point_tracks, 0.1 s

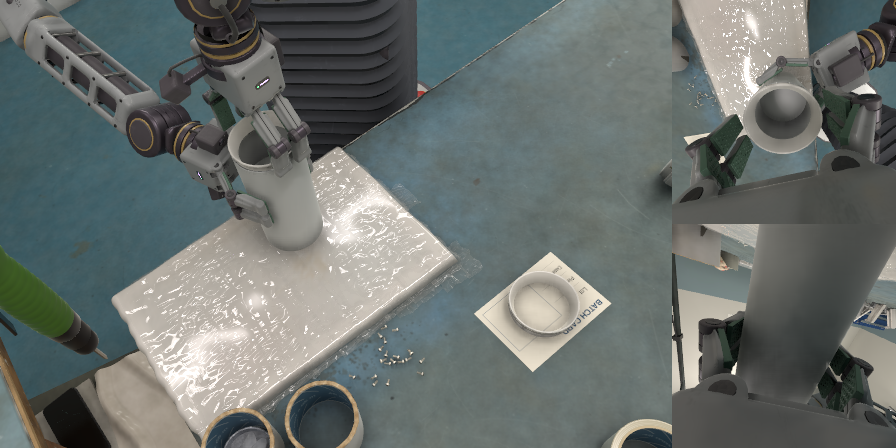R -71 -53 797, 84 39 -38, 52 -75 40, 89. L -90 -107 722, 12 53 84, -69 -57 45, 99. Camera 742, -12 -53 -84
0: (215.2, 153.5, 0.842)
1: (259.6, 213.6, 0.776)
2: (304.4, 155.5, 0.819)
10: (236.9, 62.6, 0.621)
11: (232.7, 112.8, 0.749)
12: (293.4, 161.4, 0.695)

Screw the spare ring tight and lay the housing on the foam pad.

0: (215.1, 153.2, 0.842)
1: (261.7, 210.5, 0.777)
2: (302.5, 157.6, 0.816)
10: (237.0, 62.1, 0.621)
11: (222.5, 122.2, 0.742)
12: (303.6, 150.5, 0.702)
